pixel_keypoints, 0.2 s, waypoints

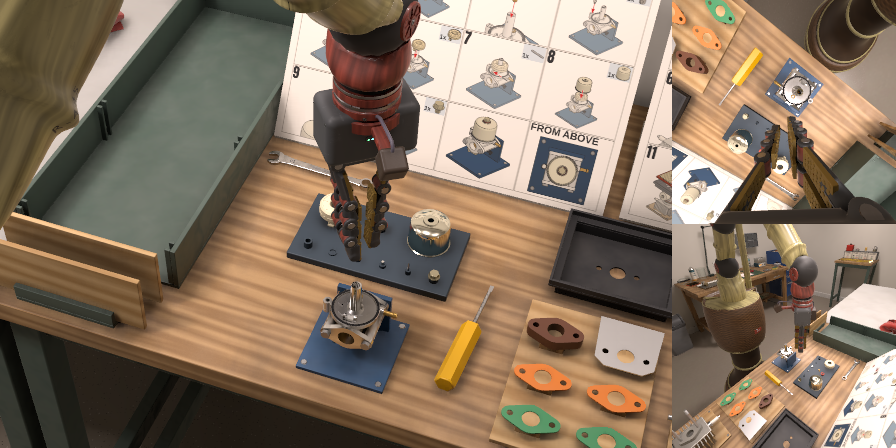R 26 8 1164, -1 70 71, -95 21 -23, 12. Base. Camera 947, 2 -70 -71

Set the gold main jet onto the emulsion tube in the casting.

R527367549533479550515503542 B500501500
